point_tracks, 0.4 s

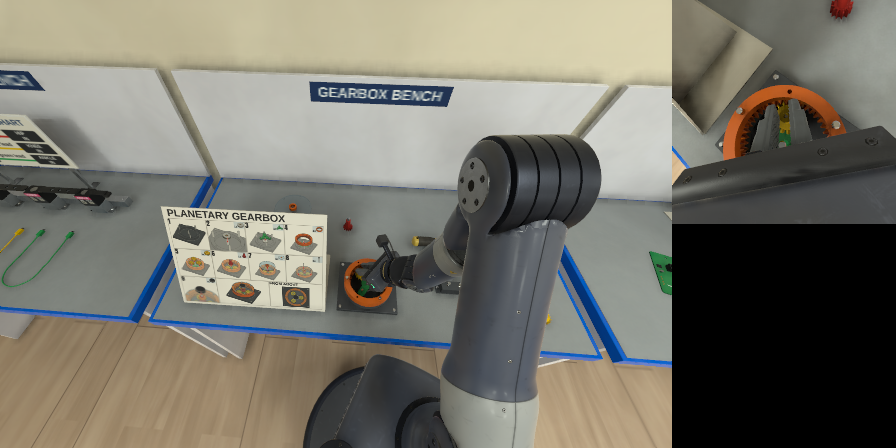R 80 134 761, -48 11 87, 67 -60 44, 15. Base. Camera 751, 0 -61 -80
0: (388.5, 270.0, 0.656)
1: (358.1, 272.1, 0.753)
2: (365.4, 264.2, 0.769)
base: (0.000, 0.000, 0.000)

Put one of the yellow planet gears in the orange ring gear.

0: (388.6, 269.8, 0.657)
1: (356.7, 273.7, 0.751)
2: (367.1, 262.4, 0.773)
